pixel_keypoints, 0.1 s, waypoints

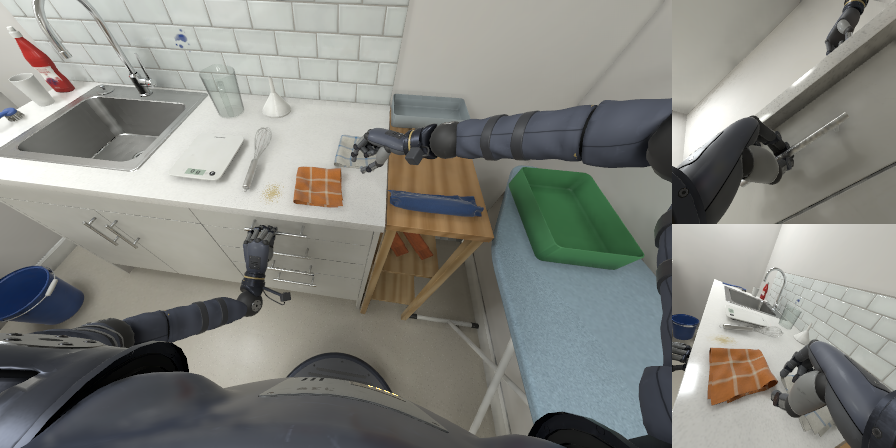R 64 -162 629, -47 43 77, -65 -76 3, 12, tips 15 28 124, 15 66 125, 7 43 74, -10 40 66, -21 39 59. L -199 22 743, 15 -66 73, -4 74 68, 0, tips 17 -43 123, 22 -52 125, 8 -48 124, -12 -53 121, -27 -58 109. Base. Head 9 54. Camera 1420, 0 -58 -81

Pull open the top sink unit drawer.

R552360498526414498520404498t500499500i500500500m500500500r500500500l500500500 L420562479435519482434512482t504464478i498520489m498509494r501504498l500503499 B500500500 E498499
